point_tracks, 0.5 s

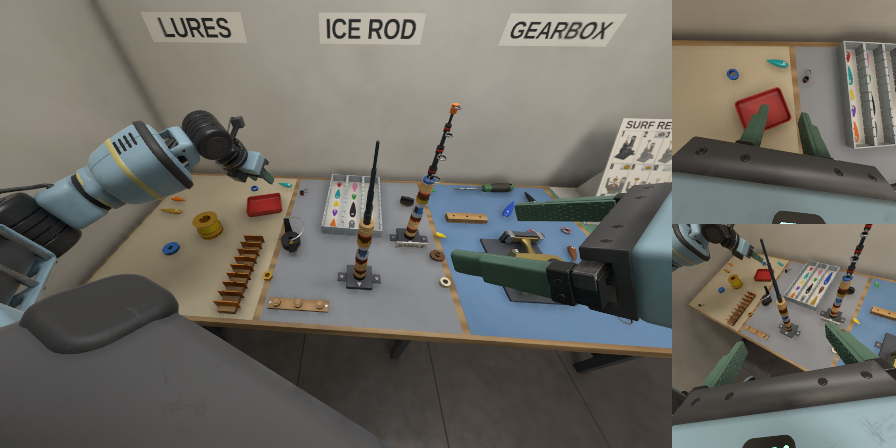R 169 11 230, -44 -2 90, 82 -41 40, 110. L -211 -132 643, 19 20 96, 94 24 -24, 42. Base. Head 26 46. Camera 505, 0 -70 -72
0: (744.2, 247.4, 0.123)
1: (463.0, 263.9, 0.204)
2: (531.0, 209.0, 0.256)
10: (235.1, 156.5, 0.527)
11: (270.6, 179.0, 0.635)
12: (251.8, 174.9, 0.650)
base: (0.000, 0.000, 0.000)
head: (0.452, 0.800)

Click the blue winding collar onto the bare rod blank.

0: (743.8, 247.2, 0.123)
1: (463.0, 263.8, 0.204)
2: (530.9, 209.0, 0.256)
10: (229.9, 155.6, 0.617)
11: (256.3, 173.4, 0.735)
12: (237.3, 173.5, 0.735)
